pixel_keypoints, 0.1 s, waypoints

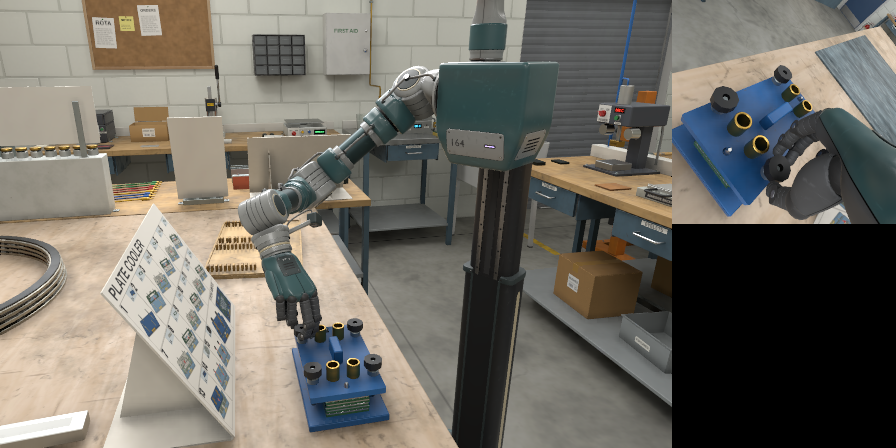R -65 188 872, 0 95 31, 56 26 -79, 26, tips 14 27 124, 24 69 126, 6 67 125, -10 40 65, -21 39 59. Base. Camera 545, 0 -95 -32

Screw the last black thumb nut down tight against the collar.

R462562500459647492469657508t500502500i499498499m500498500r500500501l500500501 B500500500
